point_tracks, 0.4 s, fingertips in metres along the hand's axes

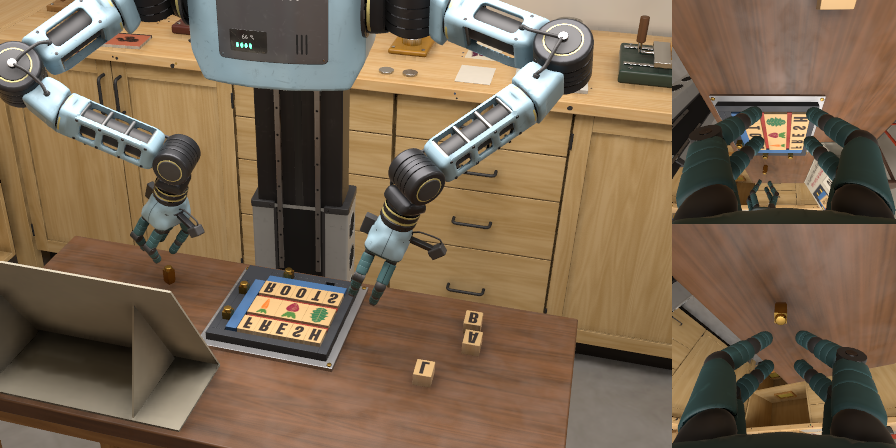R -331 41 1703, -27 69 68, -65 39 -65, 23, tips 18 -19 131, 19 20 131, -19 19 131, -19 -20 131. L 55 98 1511, -31 77 56, -28 49 -83, 45, tips 19 31 131, 19 -31 131, -19 -31 131, -19 31 131. Base. Camera 991, 0 -86 -51
0: (167.5, 199.9, 1.622)
1: (167.3, 240.5, 1.717)
2: (149.4, 249.8, 1.689)
3 thumb: (0.018, -0.019, 0.131)
4 index: (0.019, 0.020, 0.131)
5 middle: (-0.019, 0.019, 0.131)
6 ring: (-0.019, -0.020, 0.131)
10: (393.0, 226.4, 1.444)
11: (363.3, 292.7, 1.484)
12: (373.0, 271.4, 1.538)
13 thumb: (0.019, 0.031, 0.131)
14 index: (0.019, -0.031, 0.131)
15 middle: (-0.019, -0.031, 0.131)
16 ring: (-0.019, 0.031, 0.131)
base: (0.000, 0.000, 0.000)

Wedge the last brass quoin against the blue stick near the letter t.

0: (171.0, 215.1, 1.642)
1: (170.1, 254.5, 1.737)
2: (152.7, 263.7, 1.709)
10: (393.0, 226.4, 1.444)
11: (363.2, 292.7, 1.484)
12: (372.9, 271.4, 1.538)
15 middle: (-0.019, -0.030, 0.131)
16 ring: (-0.019, 0.030, 0.131)
